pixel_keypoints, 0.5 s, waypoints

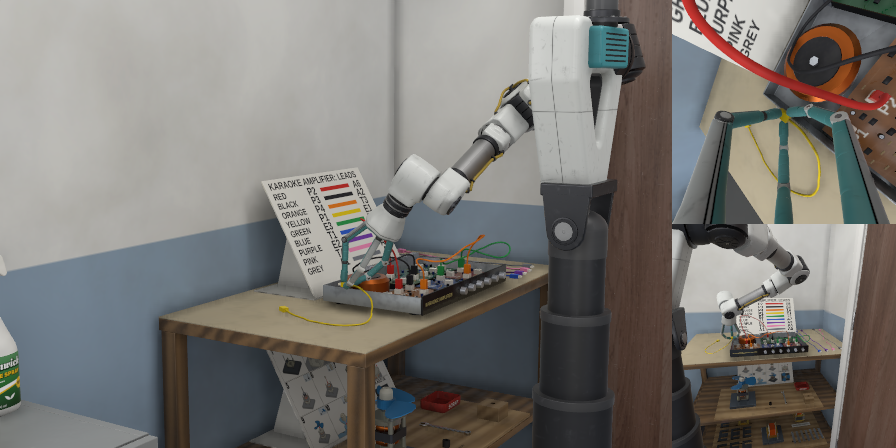R 27 126 2181, -47 77 43, 69 63 -37, 10, tips 0 -10 198, 10 5 198, -11 6 199. Base. Camera 1345, 0 -99 -15

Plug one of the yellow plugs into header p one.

R541529500508583500515593502t500498500i496498498m506497498
